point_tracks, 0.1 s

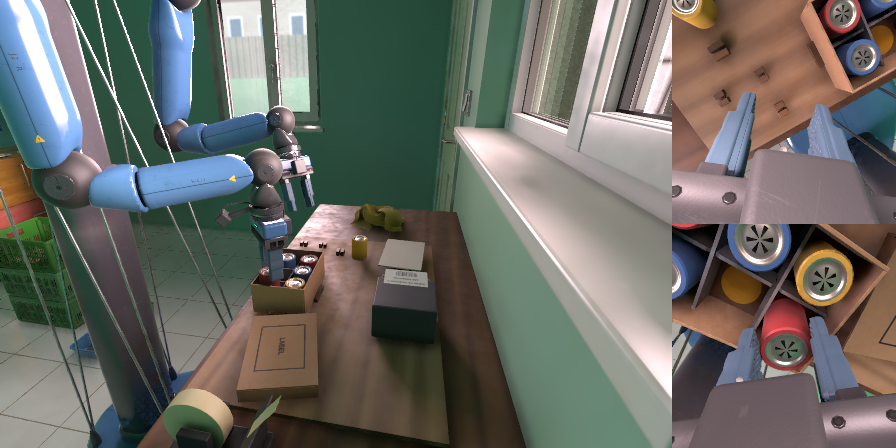R -139 98 773, 1 92 38, 48 33 -81, 42. L -94 -51 945, 23 97 11, -79 25 -57, 46. Base. Camera 1282, -1 -92 -38
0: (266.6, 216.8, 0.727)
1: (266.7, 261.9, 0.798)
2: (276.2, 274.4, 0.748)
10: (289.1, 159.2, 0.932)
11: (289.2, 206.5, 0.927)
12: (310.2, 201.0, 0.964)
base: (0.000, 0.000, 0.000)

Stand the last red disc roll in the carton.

0: (267.2, 222.4, 0.731)
1: (268.0, 267.7, 0.799)
2: (276.1, 278.6, 0.756)
10: (289.0, 159.2, 0.932)
11: (289.2, 206.4, 0.927)
12: (310.1, 201.0, 0.964)
